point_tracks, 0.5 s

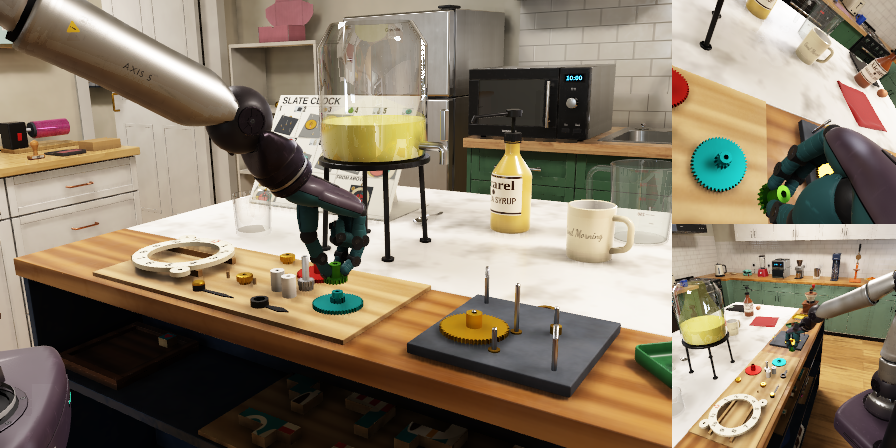R -3 54 861, 8 96 27, 87 -20 46, 7, tips 15 36 125, 24 57 125, 6 59 125, -10 41 59, -21 41 53. Base. Camera 359, -3 -97 -25
0: (325.0, 175.3, 0.829)
1: (323.5, 266.7, 0.855)
2: (341.5, 261.9, 0.868)
3: (0.015, 0.036, 0.125)
4: (0.024, 0.057, 0.125)
5: (0.006, 0.059, 0.125)
6: (-0.010, 0.041, 0.059)
7: (-0.021, 0.041, 0.053)
base: (0.000, 0.000, 0.000)

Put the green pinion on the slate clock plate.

0: (399.2, 147.9, 0.768)
1: (397.2, 246.4, 0.796)
2: (411.9, 243.5, 0.803)
3: (0.016, 0.042, 0.123)
4: (0.023, 0.054, 0.124)
5: (0.006, 0.056, 0.124)
6: (-0.010, 0.041, 0.058)
